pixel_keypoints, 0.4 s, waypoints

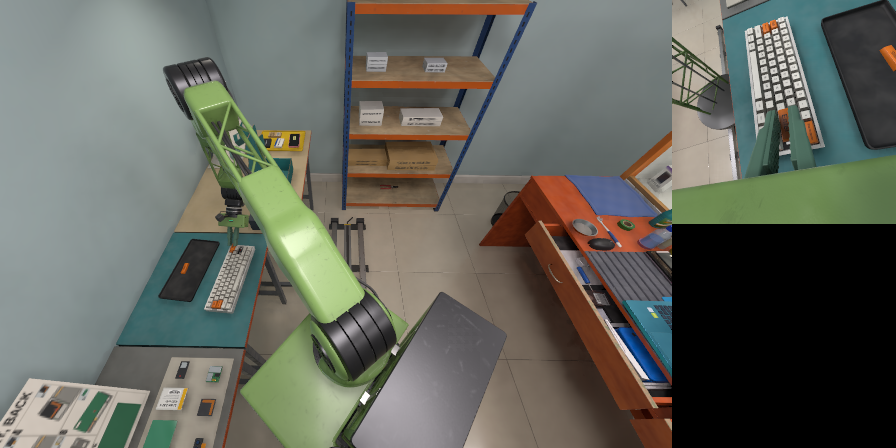R -440 97 1082, -8 99 9, -99 -8 6, 13. Base. Camera 992, 0 -62 -78

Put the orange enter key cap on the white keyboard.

R401493514401535514397534513 B500500500
